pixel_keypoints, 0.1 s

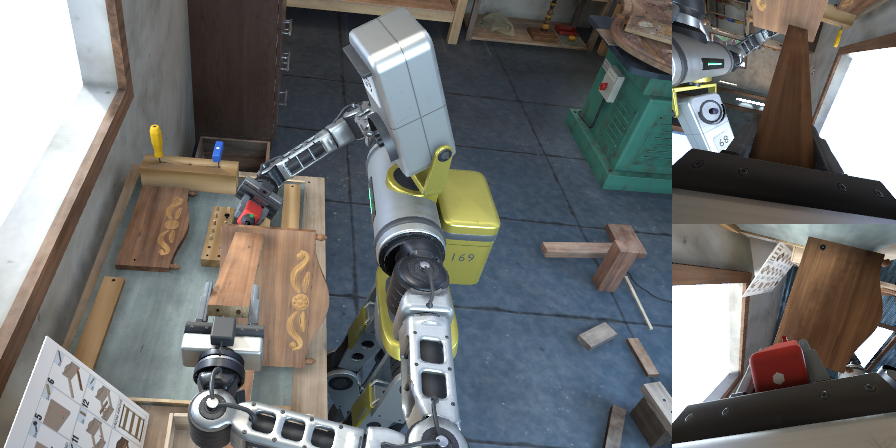R -211 -15 1441, -17 54 -82, 81 55 19, 42. L -161 107 923, -1 -70 71, -99 -7 -8, 60. Base. Camera 1166, 11 -74 -67

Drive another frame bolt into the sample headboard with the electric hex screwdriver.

R426454496403481495421499494 L387697504374596505418601504 B500500500
